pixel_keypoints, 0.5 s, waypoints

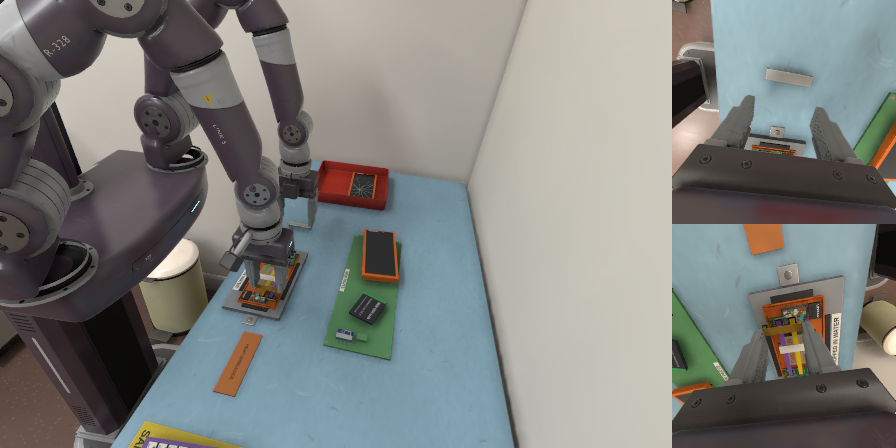R -130 109 678, -5 78 63, -98 -17 14, 43. L -98 -17 866, -6 81 58, 98 17 -14, 69. Base. Camera 540, 7 -82 -57

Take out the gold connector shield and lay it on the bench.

R478585345492661364461651364 L437468341460546353419534356 B500500500
